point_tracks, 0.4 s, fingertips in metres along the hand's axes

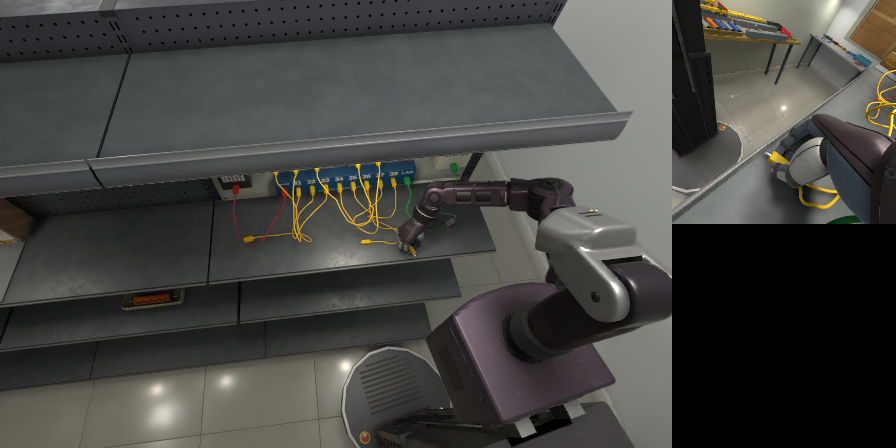R 238 79 1034, 22 62 75, -88 47 -13, 9, tips 13 30 104, 18 52 105, 3 51 105, -10 47 102, -23 48 92. Base. Camera 2001, -1 -50 -87
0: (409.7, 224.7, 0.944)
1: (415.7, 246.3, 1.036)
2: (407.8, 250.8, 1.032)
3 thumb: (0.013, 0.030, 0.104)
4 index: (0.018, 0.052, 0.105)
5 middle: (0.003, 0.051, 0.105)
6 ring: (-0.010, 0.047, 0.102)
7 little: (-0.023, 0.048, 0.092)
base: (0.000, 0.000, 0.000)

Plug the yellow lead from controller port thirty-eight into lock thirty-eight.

0: (410.2, 224.0, 0.942)
1: (415.2, 246.5, 1.033)
2: (409.7, 249.6, 1.031)
3 thumb: (0.014, 0.048, 0.097)
4 index: (0.017, 0.041, 0.101)
5 middle: (0.003, 0.046, 0.103)
6 ring: (-0.010, 0.046, 0.102)
